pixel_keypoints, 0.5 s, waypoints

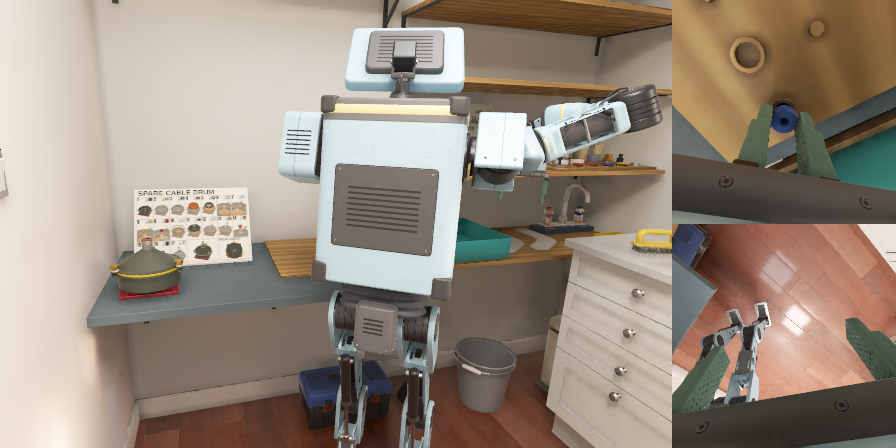R 591 -82 1337, -3 97 25, 95 10 -30, 110. L 276 93 1692, -3 96 26, 44 -22 87, 23. Base. Camera 1359, 3 -97 -25

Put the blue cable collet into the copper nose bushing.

R688404500 L553468476552510473550513479 B500500500
